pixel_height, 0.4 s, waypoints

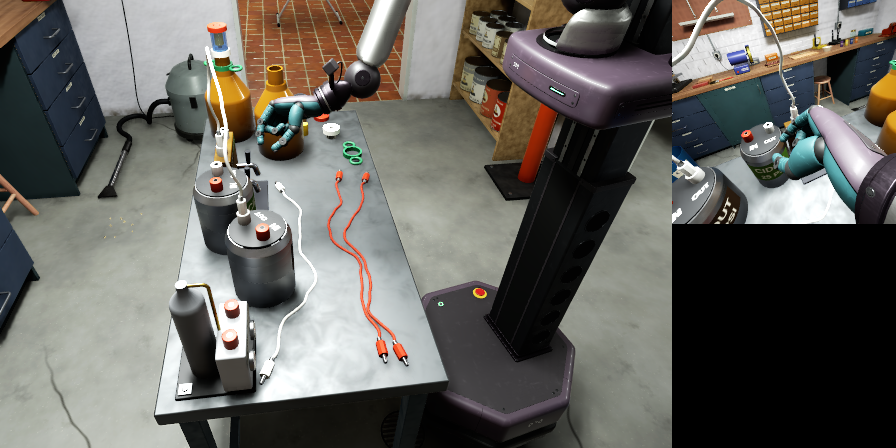R -139 505 848, -46 64 -61, -86 -14 50, 11, tips 15 29 123, 16 65 124, 6 44 73, -10 40 65, -22 39 59. Base. Camera 726, 0 65 76, 100 0 0

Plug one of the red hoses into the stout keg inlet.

R310197171506472499506t499496501i499504501m500500501r500500501l500500501 B500500500
